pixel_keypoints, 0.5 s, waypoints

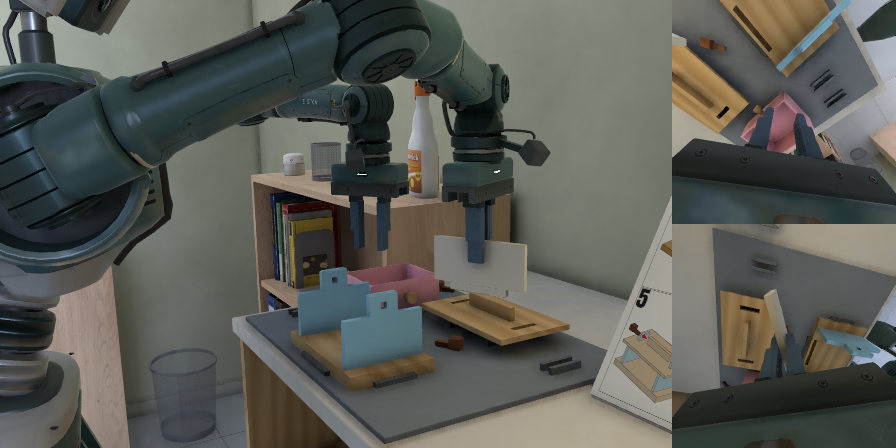R 187 37 853, 4 98 17, -63 16 -76, 7. L 54 27 1010, 3 98 18, -87 -6 49, 30. Base. Camera 347, -4 -98 -18

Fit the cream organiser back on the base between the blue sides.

R551419541558548534545551549 L567400578553508563582506591
